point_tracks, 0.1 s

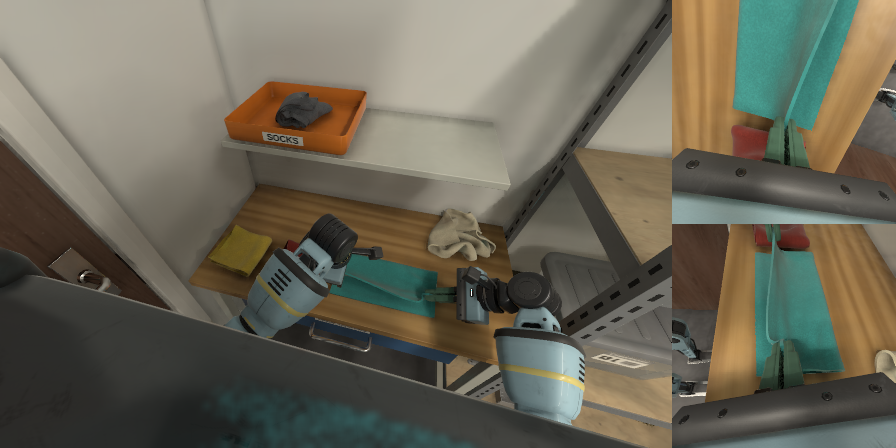R 231 172 651, -65 19 73, 18 -90 40, 3. L 9 123 686, 7 47 88, -26 86 -43, 3. Base. Head 15 47. Camera 1443, 0 -68 -73
0: (482.7, 294.4, 0.563)
1: (430.2, 299.1, 0.647)
2: (430.6, 289.6, 0.656)
10: (335.2, 254.1, 0.580)
11: (337.2, 275.4, 0.681)
12: (339.5, 267.0, 0.691)
base: (0.000, 0.000, 0.000)
head: (0.261, 0.822)

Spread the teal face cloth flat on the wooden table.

0: (481.2, 297.6, 0.565)
1: (429.3, 303.3, 0.648)
2: (429.6, 293.6, 0.658)
10: (334.8, 257.5, 0.583)
11: (336.5, 280.0, 0.682)
12: (338.8, 271.4, 0.692)
